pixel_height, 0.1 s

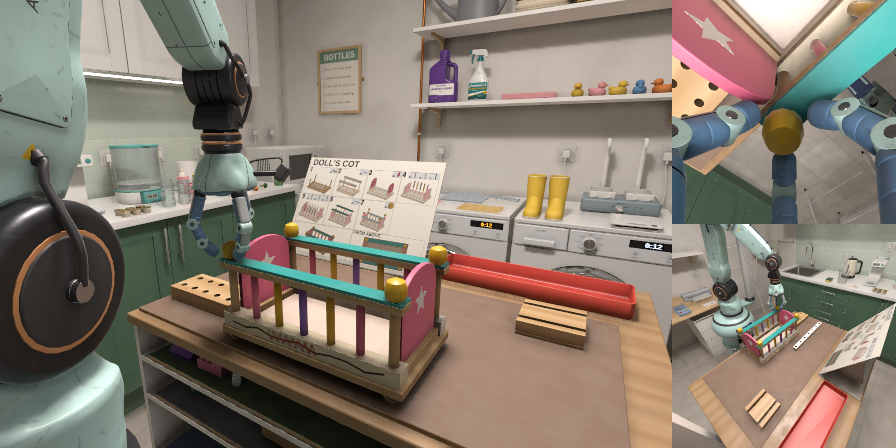R -172 184 595, 0 100 1, -32 1 -95, 36, tips 0 -26 147, 22 13 147, -22 13 147. Base. Camera 354, 0 24 97, 100 1 0

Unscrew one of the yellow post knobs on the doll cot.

R230244172500502500499i501500500m500500500
